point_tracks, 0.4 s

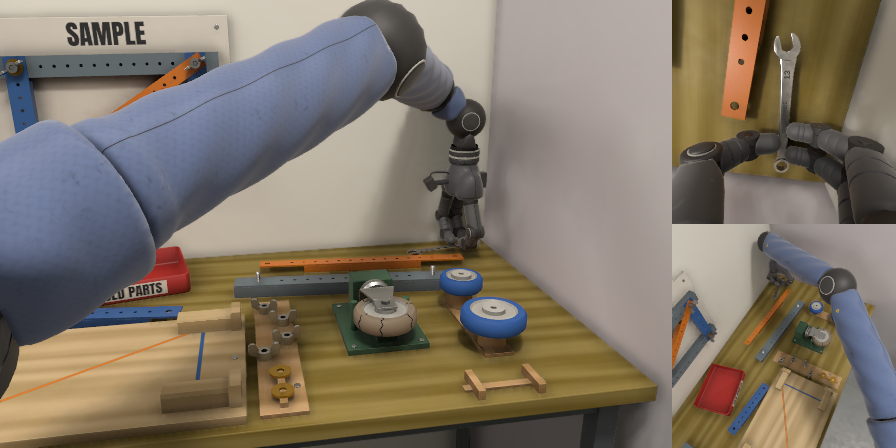R 260 44 1233, 3 95 33, -25 -31 92, 4, tips 0 -15 158, 15 12 160, -15 12 160. Base. Camera 434, -2 -95 -30
0: (461.6, 188.7, 1.194)
1: (461.8, 245.9, 1.222)
2: (456.6, 241.9, 1.244)
3: (0.000, -0.015, 0.158)
4: (0.015, 0.012, 0.160)
5: (-0.015, 0.012, 0.160)
base: (0.000, 0.000, 0.000)

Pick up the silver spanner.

0: (461.8, 187.5, 1.193)
1: (461.5, 244.3, 1.223)
2: (457.3, 241.1, 1.241)
3: (0.000, -0.010, 0.155)
4: (0.015, 0.008, 0.157)
5: (-0.015, 0.008, 0.158)
